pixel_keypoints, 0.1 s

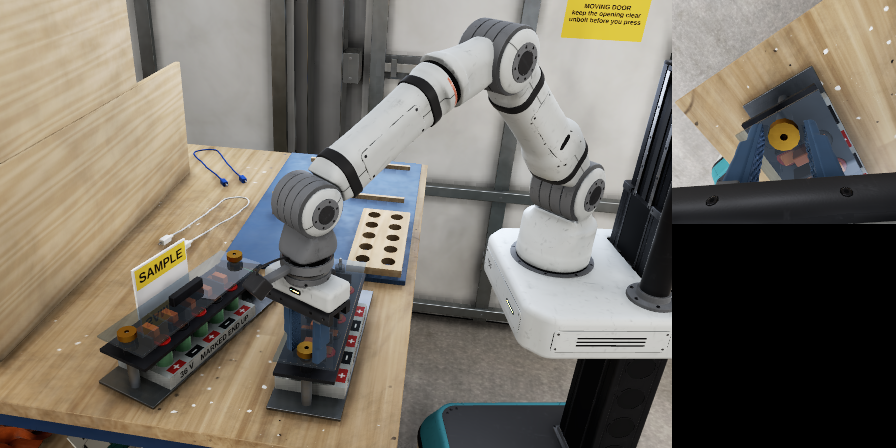R -42 172 857, -3 88 47, -80 -30 52, 35. Camera 667, 2 -88 -47

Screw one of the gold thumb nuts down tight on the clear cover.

R470574500487694499453670501
